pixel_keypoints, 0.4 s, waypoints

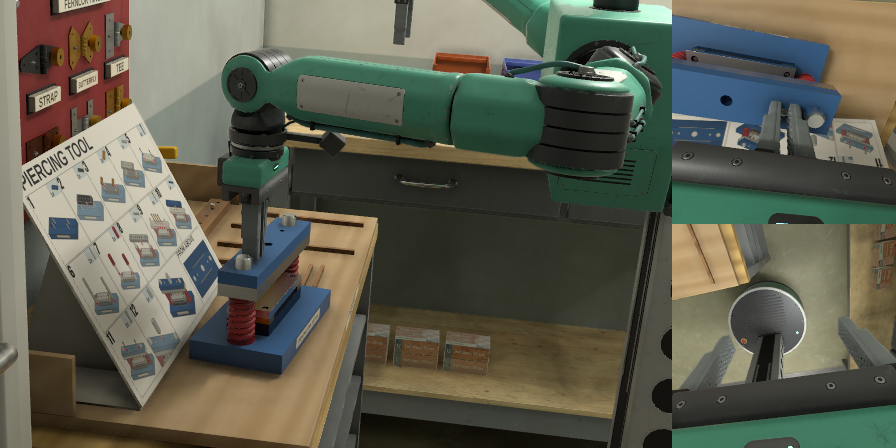R 125 -356 1853, -7 95 30, 16 -29 94, 110. L -102 30 1218, -6 95 31, -26 28 -92, 8. Base. Camera 566, 6 -95 -31

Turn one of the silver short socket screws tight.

R571129500562222500568211500 L421395500415538503418531497 B500500500
